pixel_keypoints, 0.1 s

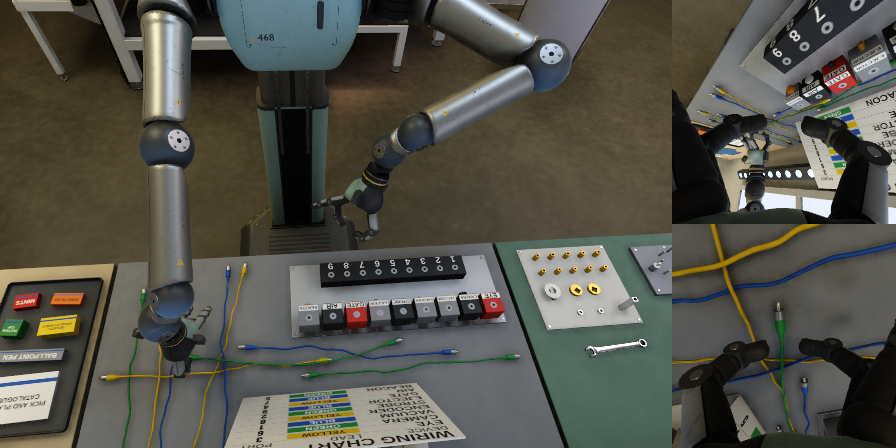R -348 307 985, -5 52 85, 4 -85 52, 27, tips 0 -23 129, 23 103 129, 0 22 130, -23 103 129. L 30 18 1022, -37 77 52, 72 59 -36, 32, tips 0 26 129, 23 -101 130, 0 -24 131, -23 -103 129. Base. Camera 1049, 5 -56 -83

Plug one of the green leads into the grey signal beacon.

R341668499353704499357674499t500500500i500500500m500500500r500500500 L531451500517517501504501499t500500500i500499499m500500500r500500500 B500500500
